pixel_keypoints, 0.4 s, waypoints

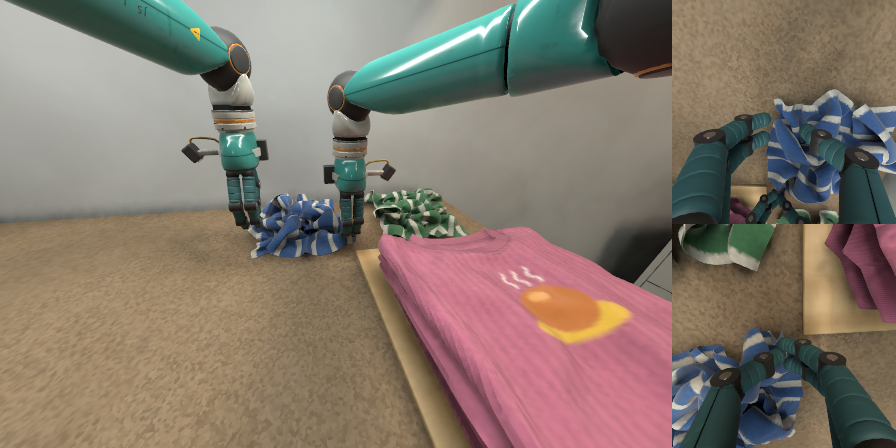R 25 11 460, 1 88 48, 15 47 -87, 0, tips 0 -7 144, 12 2 147, -12 7 144. L -154 -17 419, 0 87 48, -14 -48 87, 31, tips 0 26 145, 12 -22 146, -12 -23 146. Base. Head -9 29. Camera 1073, 0 -88 -48

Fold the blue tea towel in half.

R512421500t500512494i500487494m500498499 L406394518420481520416502510t500500500i500499500m500499500 B500500500
